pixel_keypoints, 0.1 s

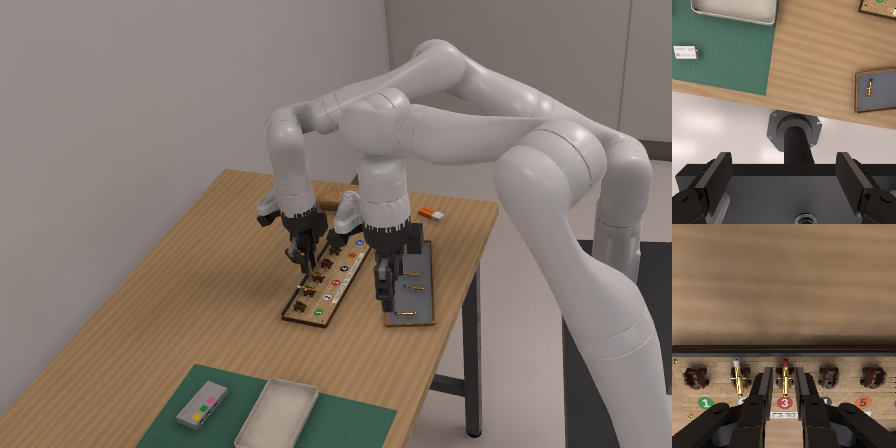R -59 77 1674, 13 80 58, 37 -58 72, 20. L 93 102 1285, 12 80 58, 20 -59 78, 85. Camera 1093, -12 -80 -58

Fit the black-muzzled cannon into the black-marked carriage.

R474486486479564486486546487
